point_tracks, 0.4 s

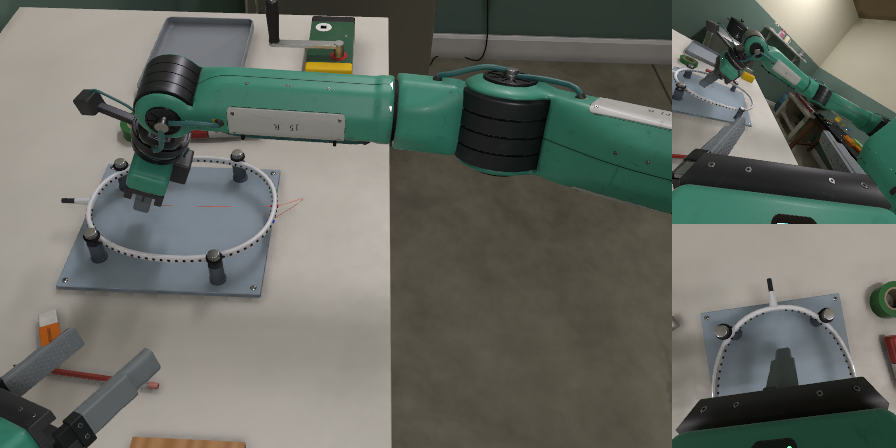R -262 -31 925, -36 54 76, 5 -80 60, 0. L -202 113 589, 56 -54 63, 76 4 -65, 110. Camera 1467, 0 -70 -72
0: (156.8, 144.5, 0.834)
1: (140.5, 206.2, 0.919)
2: (143.7, 194.7, 0.931)
10: (-22.2, 458.5, 0.514)
11: (145.2, 367.3, 0.547)
12: (63.8, 341.9, 0.631)

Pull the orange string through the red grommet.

0: (152.5, 145.0, 0.834)
1: (136.1, 206.3, 0.919)
2: (139.4, 194.8, 0.931)
10: (-22.2, 458.2, 0.514)
11: (145.3, 367.1, 0.547)
12: (63.8, 341.7, 0.632)
